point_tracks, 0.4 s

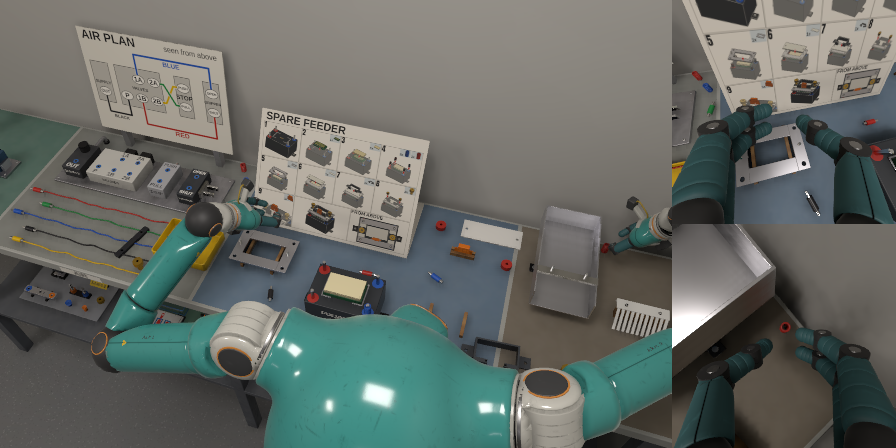R 673 42 1392, -12 24 96, 82 -52 23, 25, tips 0 -21 145, 12 21 147, -12 20 146. L -157 -28 1366, 44 -9 90, 83 41 -37, 26, tips 0 22 145, 12 -21 147, -12 -21 147. Base. Camera 2054, -3 -64 -77
0: (651.8, 229.1, 1.276)
1: (612.8, 245.8, 1.387)
2: (626.3, 235.8, 1.397)
3: (0.000, -0.021, 0.145)
4: (0.012, 0.021, 0.147)
5: (-0.012, 0.020, 0.146)
10: (237.0, 214.9, 1.259)
11: (275.1, 215.0, 1.358)
12: (259.6, 207.1, 1.375)
13: (0.000, 0.022, 0.145)
14: (0.012, -0.021, 0.147)
15: (-0.012, -0.021, 0.147)
base: (0.000, 0.000, 0.000)

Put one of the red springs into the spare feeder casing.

0: (648.3, 233.9, 1.290)
1: (610.2, 250.0, 1.400)
2: (623.6, 240.0, 1.410)
5: (-0.012, 0.020, 0.147)
10: (237.1, 214.9, 1.259)
11: (275.3, 215.1, 1.358)
12: (259.6, 207.1, 1.375)
14: (0.012, -0.021, 0.146)
15: (-0.012, -0.021, 0.146)
